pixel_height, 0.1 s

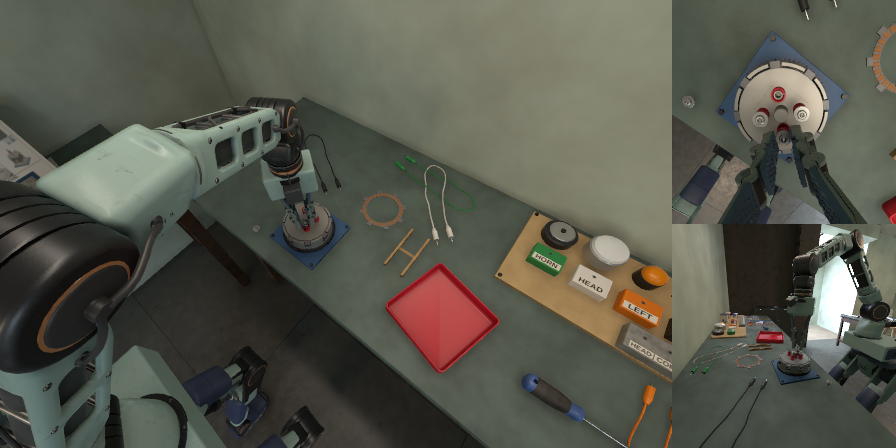R -127 581 384, 0 100 0, 98 0 22, 17. Base. Camera 689, -7 84 53, 100 9 0

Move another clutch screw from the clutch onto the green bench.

R302217111500500500483 B500500500
